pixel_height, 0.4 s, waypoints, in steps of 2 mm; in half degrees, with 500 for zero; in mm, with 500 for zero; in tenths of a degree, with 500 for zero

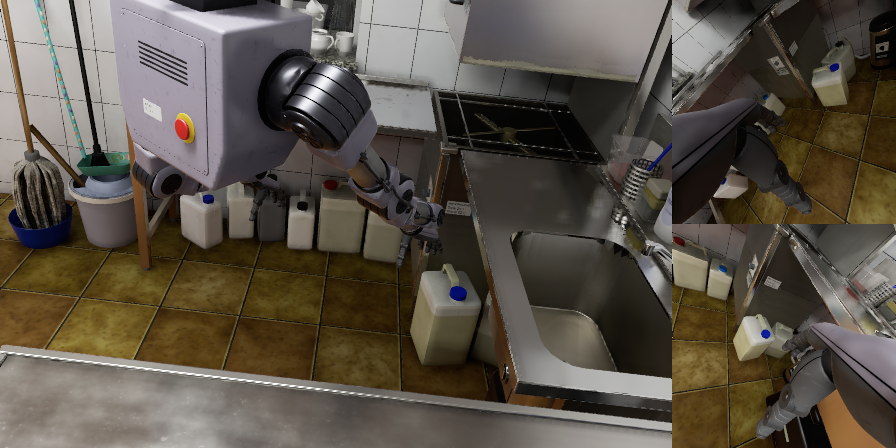R 301 953 1370, 0 100 0, 67 0 74, 96, tips 15 -12 123, 26 105 124, 5 106 125, -16 106 122, -40 102 103. L -120 954 1546, 0 100 0, -67 0 -74, 96, tips 15 12 123, 26 -105 124, 5 -106 125, -16 -106 122, -40 -102 103. Base. Camera 1690, 5 54 84, 100 -9 0

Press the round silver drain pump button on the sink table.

R416264360498497487497t500505501i500495501m500495500r500495500l501497502 L266210368 B500500500
